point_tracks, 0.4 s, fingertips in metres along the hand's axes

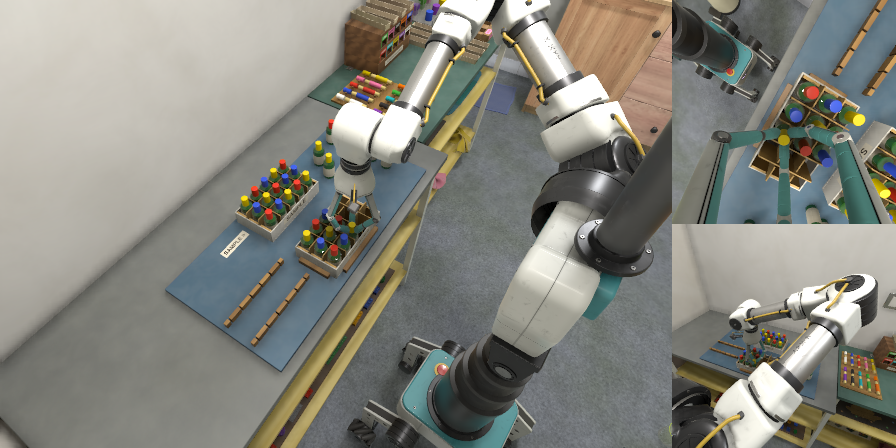R 37 6 942, 0 59 80, -83 -44 33, 11, tips 0 -12 198, 11 6 198, -10 6 198. Base. Camera 1666, 0 -60 -80
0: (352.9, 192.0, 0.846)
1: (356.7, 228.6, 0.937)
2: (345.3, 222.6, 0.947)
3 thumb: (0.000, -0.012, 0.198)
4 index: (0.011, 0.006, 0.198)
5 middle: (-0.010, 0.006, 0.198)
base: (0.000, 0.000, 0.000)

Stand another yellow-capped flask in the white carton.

0: (353.3, 190.4, 0.841)
1: (357.9, 227.8, 0.932)
2: (344.8, 220.9, 0.943)
3 thumb: (0.000, -0.015, 0.198)
4 index: (0.013, 0.007, 0.198)
5 middle: (-0.012, 0.008, 0.199)
